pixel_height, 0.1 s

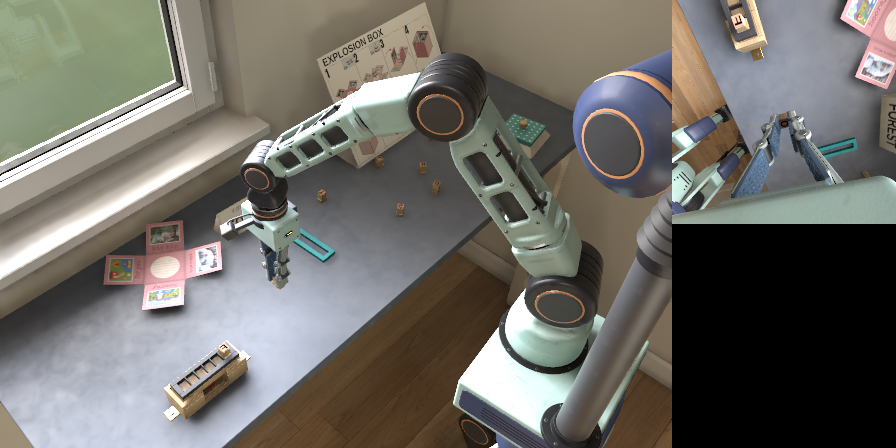R -118 978 825, 0 100 1, -70 0 71, 15. Base. Camera 1108, 0 71 70, 100 0 0

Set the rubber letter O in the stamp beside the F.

R255293131500499501485 B500500500
